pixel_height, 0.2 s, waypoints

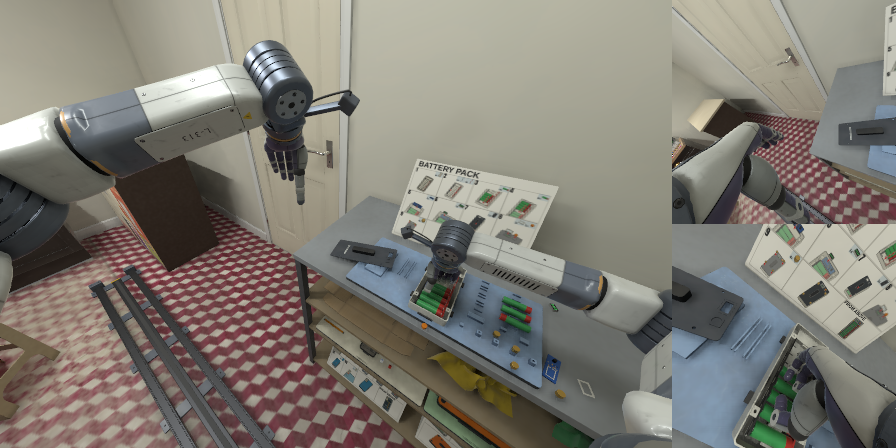R 267 519 415, -15 97 -19, 59 24 77, 12, tips 18 29 107, 16 69 112, 6 43 74, -10 40 66, -21 39 59. L -83 218 446, 0 100 0, 23 0 -97, 96, tips 15 12 123, 21 -106 124, 4 -106 125, -13 -107 122, -28 -104 102. Base. Camera 559, 0 58 81, 100 0 0

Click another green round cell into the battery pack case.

R427289037500500500498t500500500i501496497m500500500r500500500l500500500 L297185341 B500500500
